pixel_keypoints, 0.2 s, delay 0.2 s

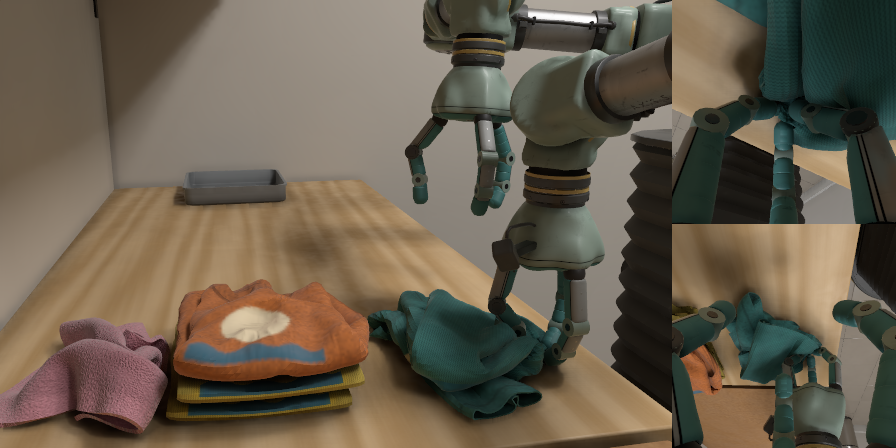R 152 -32 739, -6 99 14, 91 12 -40, 89, tips 0 -52 147, 46 26 146, -46 26 147. L 211 123 636, 1 97 24, -97 -6 24, 13, tips 0 13 145, 14 -8 146, -12 -7 145. Base. Camera 289, 0 -97 -24

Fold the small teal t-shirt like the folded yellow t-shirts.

R636305500581452501676466498t500500500i500500500m500500500 L714514501686681502725687500t500477486i470517478m528516479 B500500500
